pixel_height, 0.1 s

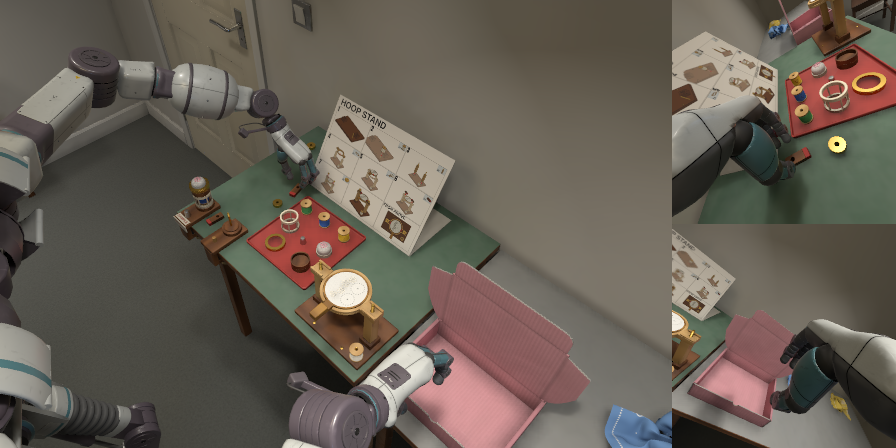R 111 840 369, 31 94 15, 70 -33 64, 56, tips 21 20 153, 30 96 155, 6 96 154. L -150 1112 1172, 0 100 -1, -86 0 52, 34, tips 22 -31 153, 34 -85 155, 9 -86 154. Base. Camera 1164, -2 75 66, 100 3 0

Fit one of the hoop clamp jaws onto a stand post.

R415388323500500500499t500500500i500500500m500499500 L296179047500500500501t500499500i500500500
